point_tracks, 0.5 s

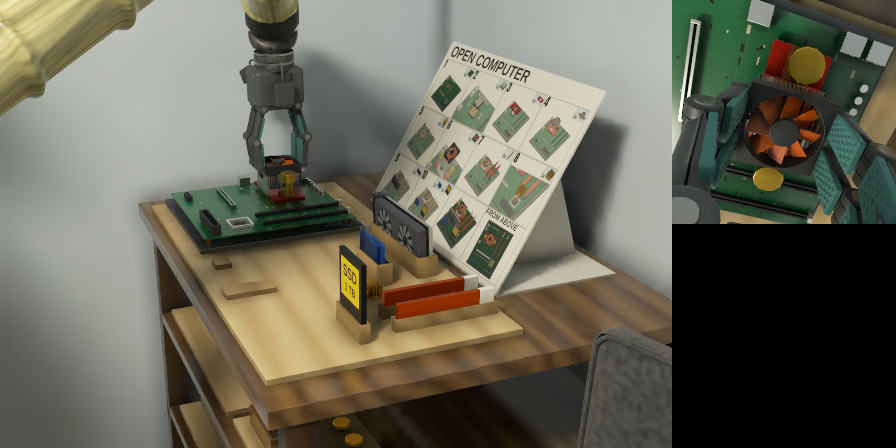R -94 -110 1584, 2 93 36, 93 -15 34, 59. Camera 544, -1 -94 -35
0: (274.1, 82.6, 1.541)
1: (253.8, 158.3, 1.570)
2: (300.0, 152.2, 1.597)

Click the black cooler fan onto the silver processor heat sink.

0: (274.4, 92.8, 1.547)
1: (256.7, 167.5, 1.577)
2: (297.0, 162.4, 1.601)
